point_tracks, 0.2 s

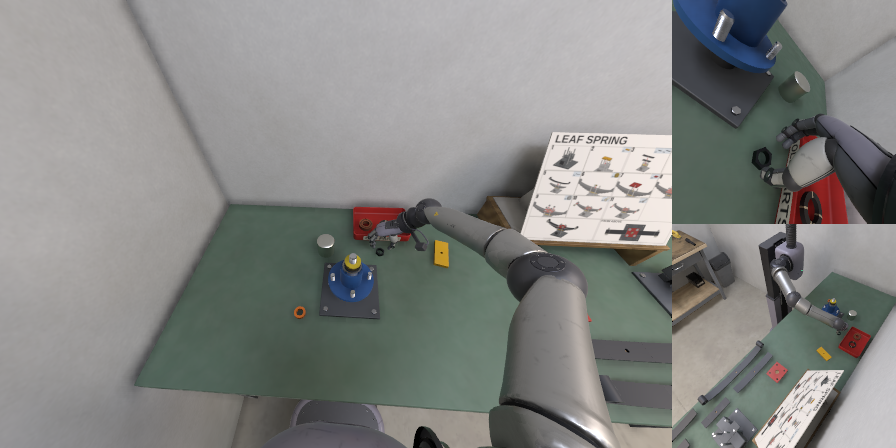R 152 72 742, 0 66 75, -96 -20 18, 38, tips 13 14 104, 20 65 105, 5 65 105, -8 34 56. Base. Head 4 49. Camera 646, 0 -66 -75
0: (387.1, 220.5, 0.652)
1: (389.7, 246.7, 0.737)
2: (372.1, 242.9, 0.747)
3: (0.013, 0.014, 0.104)
4: (0.020, 0.065, 0.105)
5: (0.005, 0.065, 0.105)
6: (-0.008, 0.034, 0.056)
base: (0.000, 0.000, 0.000)
head: (0.075, 0.849)

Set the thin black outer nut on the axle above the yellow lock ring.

0: (385.4, 226.0, 0.670)
1: (388.2, 250.8, 0.755)
2: (371.2, 247.2, 0.765)
3: (0.013, 0.016, 0.104)
4: (0.020, 0.063, 0.105)
5: (0.005, 0.063, 0.105)
